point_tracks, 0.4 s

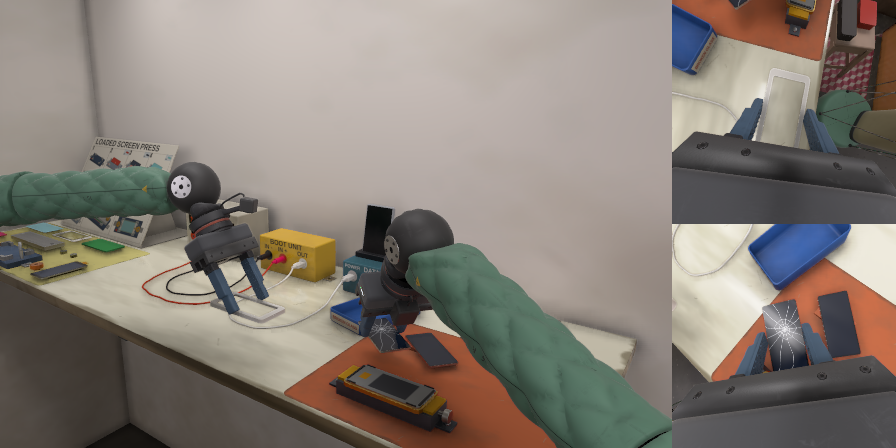R 74 160 847, -16 65 74, 96 -6 26, 49. L -147 124 891, 45 89 -11, -59 20 -78, 58. Camera 1297, 0 -97 -25
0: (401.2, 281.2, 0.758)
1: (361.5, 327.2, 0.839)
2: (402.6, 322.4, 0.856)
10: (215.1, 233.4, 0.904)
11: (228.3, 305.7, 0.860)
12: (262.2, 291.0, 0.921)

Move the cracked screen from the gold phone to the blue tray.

0: (383.0, 272.6, 0.805)
1: (362.1, 313.5, 0.898)
2: (397.5, 314.3, 0.895)
10: (215.0, 233.4, 0.903)
11: (230.4, 304.7, 0.864)
12: (260.1, 291.8, 0.917)
